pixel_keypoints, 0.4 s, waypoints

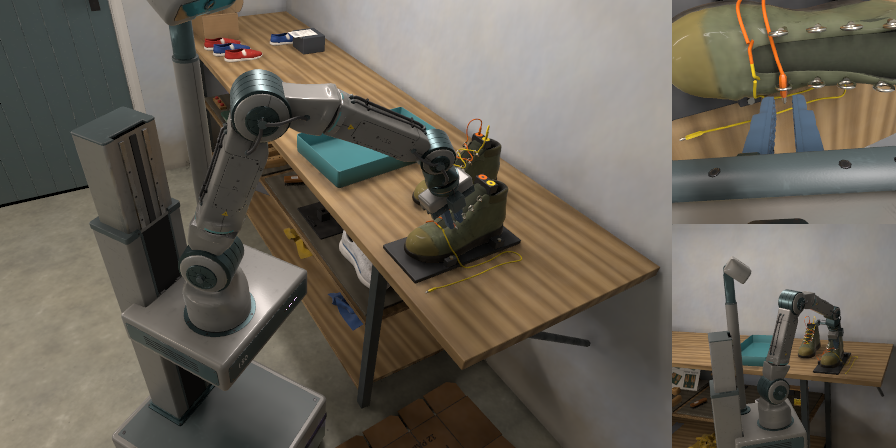R 269 -9 1137, 34 59 73, 81 -58 8, 14. Base. Camera 820, 4 -78 -62

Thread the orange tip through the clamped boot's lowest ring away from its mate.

R607451513610508512624492513 B500500500
